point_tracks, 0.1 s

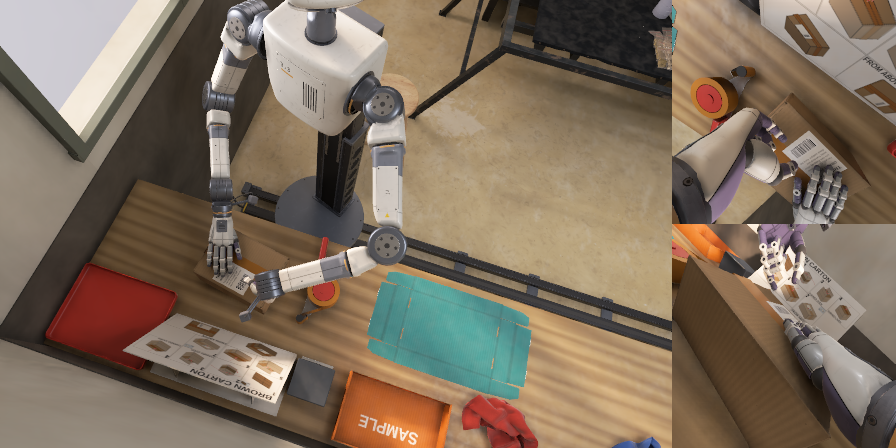R -357 100 1438, -5 70 71, 7 72 -70, 30, tips 55 104 74, 27 144 96, 5 153 100, -17 146 97, -40 123 85. L -258 185 1303, -66 -23 71, -49 -58 -65, 20, tips 15 -23 124, 15 -72 126, 7 -43 74, -10 -40 66, -21 -39 60. Base. Camera 2241, 6 -38 -92
0: (224.6, 228.1, 1.352)
1: (230.3, 247.0, 1.455)
2: (228.7, 258.3, 1.420)
3: (0.055, 0.104, 0.074)
4: (0.027, 0.144, 0.096)
5: (0.005, 0.153, 0.100)
6: (-0.017, 0.146, 0.097)
7: (-0.040, 0.123, 0.085)
10: (272.9, 297.2, 1.217)
11: (247.0, 280.0, 1.290)
12: (255.1, 286.3, 1.316)
13: (0.015, -0.023, 0.124)
14: (0.015, -0.072, 0.126)
15: (0.007, -0.043, 0.074)
16: (-0.010, -0.040, 0.066)
17: (-0.021, -0.039, 0.060)
base: (0.000, 0.000, 0.000)

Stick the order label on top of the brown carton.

0: (224.4, 228.6, 1.350)
1: (230.3, 246.9, 1.454)
2: (228.9, 257.3, 1.424)
4: (0.026, 0.139, 0.102)
5: (0.004, 0.149, 0.106)
6: (-0.018, 0.142, 0.100)
7: (-0.040, 0.122, 0.085)
10: (280.9, 300.5, 1.186)
11: (253.5, 282.2, 1.257)
12: (262.5, 289.5, 1.286)
13: (0.015, -0.019, 0.124)
14: (0.015, -0.074, 0.125)
15: (0.006, -0.043, 0.074)
